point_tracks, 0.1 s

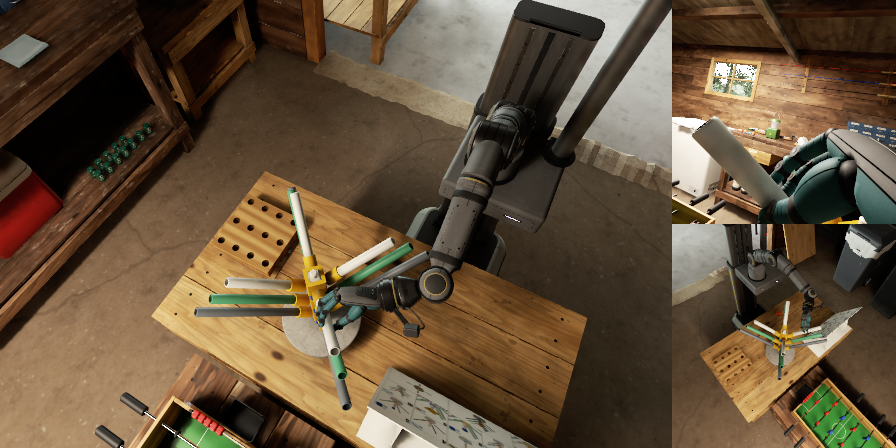R -15 191 822, -61 71 36, -79 -58 -20, 15, tips 10 23 107, 19 50 105, 2 53 107. Base. Camera 1918, -3 -50 -87
0: (366.5, 281.3, 0.779)
1: (334.3, 327.3, 0.825)
2: (319.7, 317.6, 0.818)
3: (0.010, 0.023, 0.107)
4: (0.019, 0.050, 0.105)
5: (0.002, 0.053, 0.107)
base: (0.000, 0.000, 0.000)

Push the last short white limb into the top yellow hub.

0: (365.9, 280.2, 0.784)
1: (331.0, 323.9, 0.829)
2: (322.5, 318.3, 0.825)
3: (0.012, 0.049, 0.099)
4: (0.017, 0.036, 0.099)
5: (0.003, 0.043, 0.104)
